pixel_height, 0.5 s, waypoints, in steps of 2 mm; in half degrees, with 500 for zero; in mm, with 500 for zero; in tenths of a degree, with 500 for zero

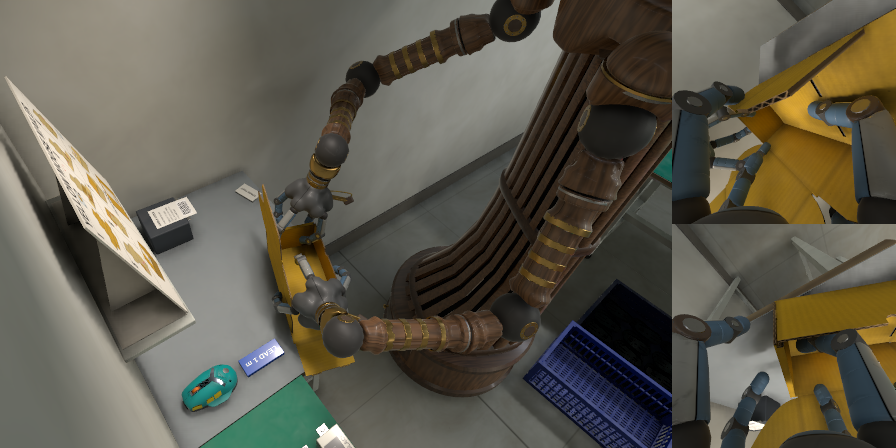R -61 941 799, -33 94 -12, -54 -29 -79, 133, tips 0 -72 179, 35 0 176, 1 80 178, -45 0 179. L -17 945 628, -28 54 79, 33 83 -45, 97, tips 0 56 179, 82 0 180, 0 -60 179, -76 8 180. Base. Camera 1808, 5 75 66, 100 -6 0

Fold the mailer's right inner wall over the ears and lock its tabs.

R292230433504492497509t500500500i519491504m498509500r500500500 L306282430501499500504t500504500i493499499m500500500r509501500 B500500500
